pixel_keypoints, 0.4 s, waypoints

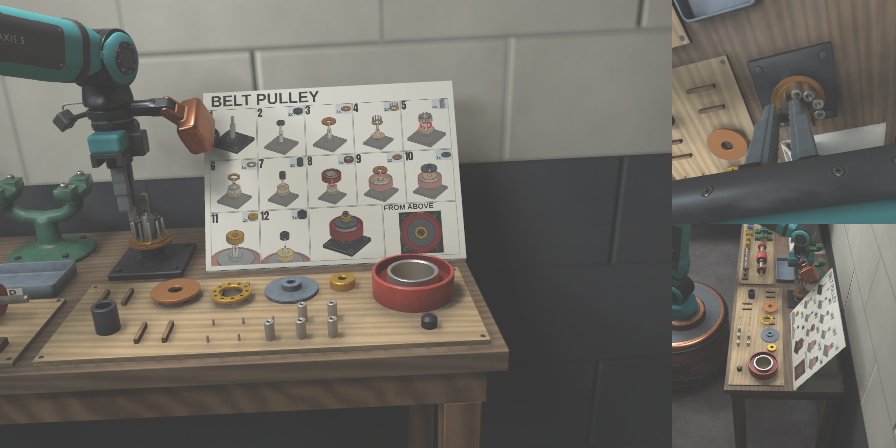R -334 -35 992, 5 93 36, -1 -36 93, 12. Camera 418, -5 -93 -36

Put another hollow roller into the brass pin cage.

R281376507292488512296481501
